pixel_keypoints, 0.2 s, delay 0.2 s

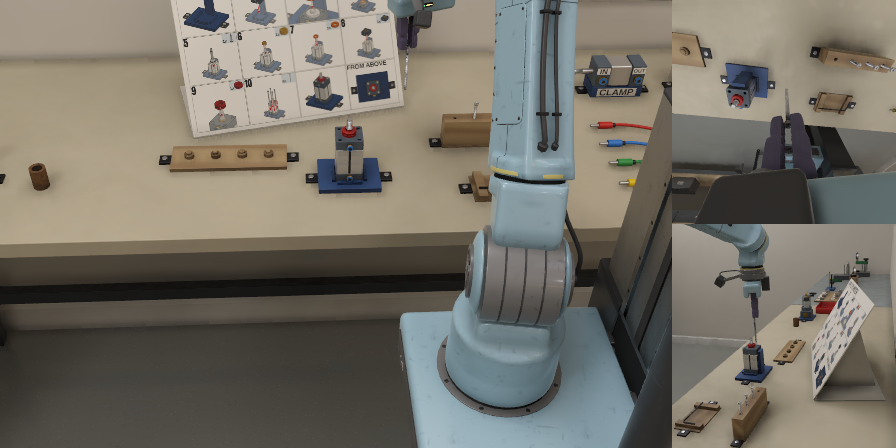R 115 -303 1362, 0 75 66, 92 -25 29, 7. Camera 901, 1 -75 -66

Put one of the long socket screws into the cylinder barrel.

R511153482504256484516254482
